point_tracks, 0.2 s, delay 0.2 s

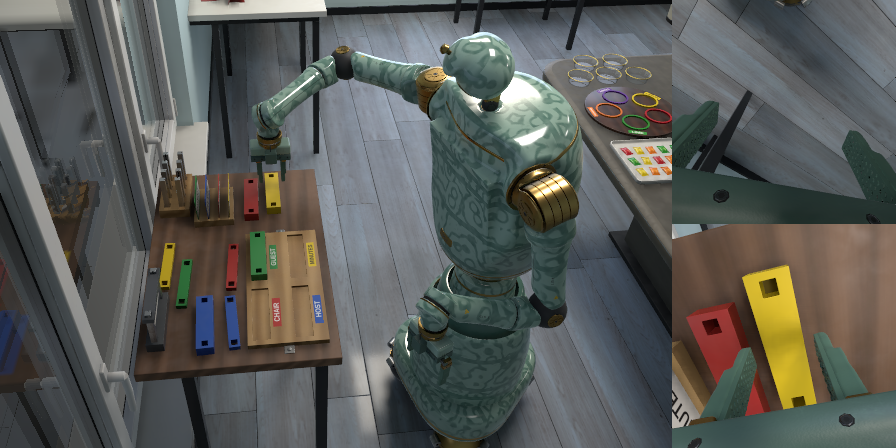R -185 -136 1930, -1 75 66, 99 -7 10, 52. L 222 341 1640, -2 75 66, 53 57 -63, 110. Base. Camera 2029, 2 -74 -67
0: (268.8, 141.6, 1.850)
1: (258.5, 176.8, 1.926)
2: (283.5, 175.2, 1.933)
10: (430.9, 330.3, 1.560)
11: (442.2, 380.6, 1.599)
12: (409.4, 343.6, 1.680)
base: (0.000, 0.000, 0.000)

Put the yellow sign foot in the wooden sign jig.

0: (269.1, 145.5, 1.857)
1: (258.8, 180.3, 1.934)
2: (283.7, 178.7, 1.941)
10: (431.0, 330.2, 1.560)
11: (442.3, 380.5, 1.599)
12: (409.5, 343.5, 1.680)
